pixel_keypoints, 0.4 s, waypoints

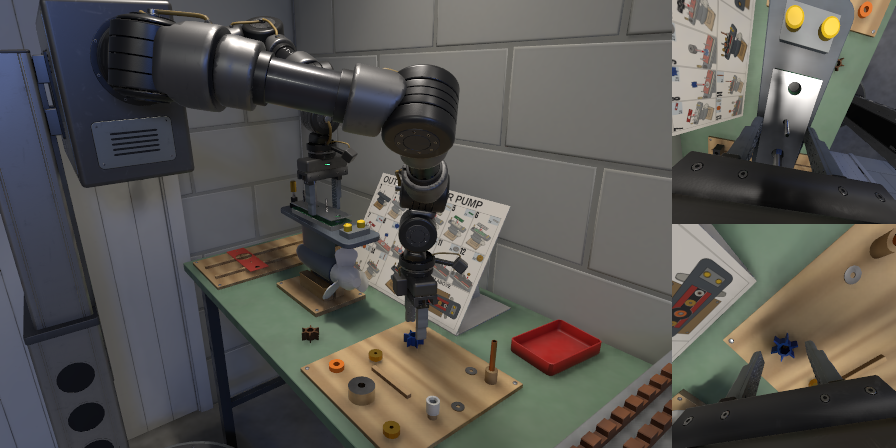R 164 206 938, 4 94 33, 15 32 -93, 58. L -28 -41 1081, 3 94 33, -82 22 -53, 58. Base. Camera 560, -3 -94 -34

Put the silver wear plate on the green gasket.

R579569500 L485403503476482505499474500 B500500500
